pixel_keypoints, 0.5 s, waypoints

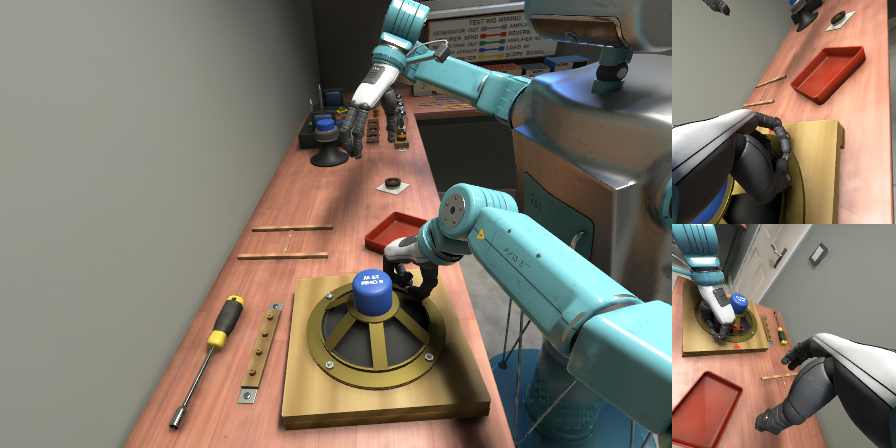R 73 -154 699, 10 84 53, -76 40 -50, 81, tips 15 -1 124, 21 94 126, 4 95 126. L 123 114 612, 10 84 53, 72 31 -63, 0, tips 11 -38 106, 25 -55 108, 6 -44 75. Base. Camera 1310, -10 -84 -53

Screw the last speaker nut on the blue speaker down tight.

R534280500556367502517392498t500500500i500500500m500501500 L572513501578606498566596503t504505499i495493500m500500500
